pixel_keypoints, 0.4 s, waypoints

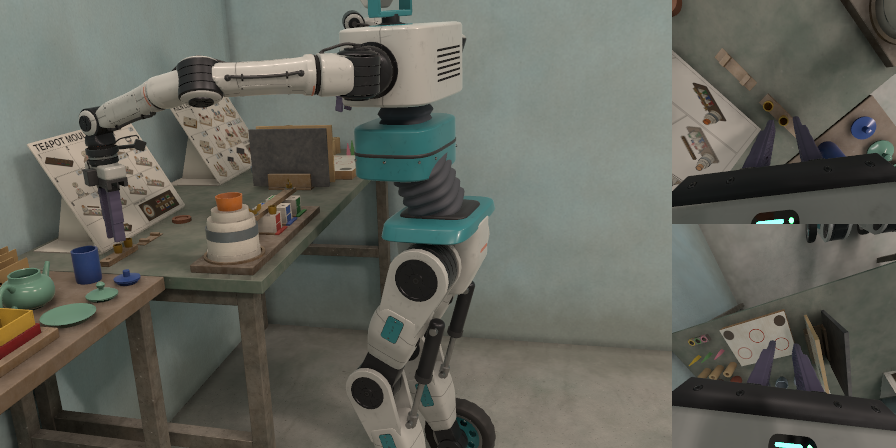R 24 -367 2128, -10 90 41, -66 25 -71, 31. L -503 23 1552, 6 96 29, 62 19 -76, 34. Base. Camera 496, -6 -96 -29

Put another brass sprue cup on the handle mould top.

L274455506286534506278526506 B500500500
